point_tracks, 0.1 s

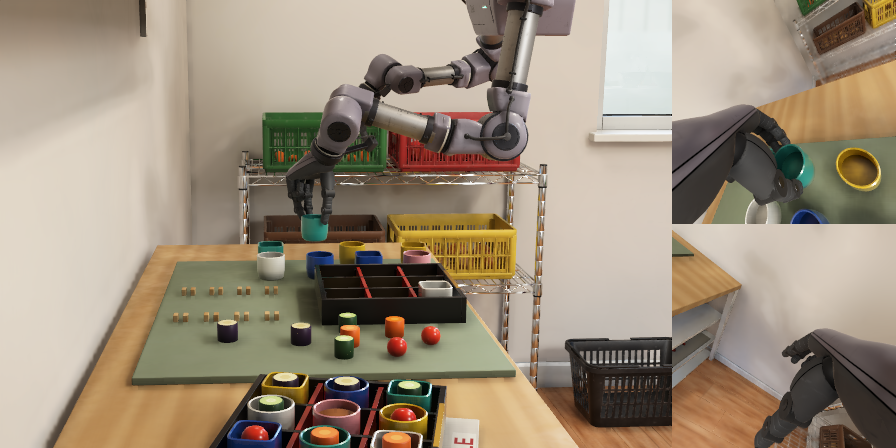R 26 -203 2458, 0 98 20, -100 1 -7, 96, tips 15 -12 123, 26 105 124, 5 106 125, -16 106 122, -40 102 103. L -42 -18 1886, -1 98 19, 59 16 -79, 47, tips 15 -15 125, 23 -77 126, 5 -77 125, -12 -41 59, -27 -38 54. Base. Camera 478, 0 -98 -20
0: (345.2, 99.3, 2.434)
1: (366.9, 145.4, 2.462)
2: (322.7, 145.5, 2.454)
3: (0.015, -0.012, 0.123)
4: (0.026, 0.105, 0.124)
5: (0.005, 0.106, 0.125)
6: (-0.016, 0.106, 0.122)
7: (-0.040, 0.102, 0.103)
10: (314.3, 154.3, 1.863)
11: (323.7, 216.5, 1.860)
12: (304.4, 211.3, 1.913)
13: (0.015, -0.015, 0.125)
14: (0.023, -0.077, 0.126)
15: (0.005, -0.077, 0.125)
16: (-0.012, -0.041, 0.059)
17: (-0.027, -0.038, 0.054)
base: (0.000, 0.000, 0.000)

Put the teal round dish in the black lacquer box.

0: (345.4, 99.4, 2.434)
1: (367.1, 145.5, 2.461)
2: (322.9, 145.7, 2.453)
10: (323.6, 154.5, 1.813)
11: (332.0, 217.7, 1.816)
12: (315.5, 213.7, 1.856)
13: (0.016, -0.027, 0.123)
14: (0.023, -0.071, 0.125)
15: (0.005, -0.072, 0.123)
16: (-0.011, -0.041, 0.057)
17: (-0.027, -0.039, 0.052)
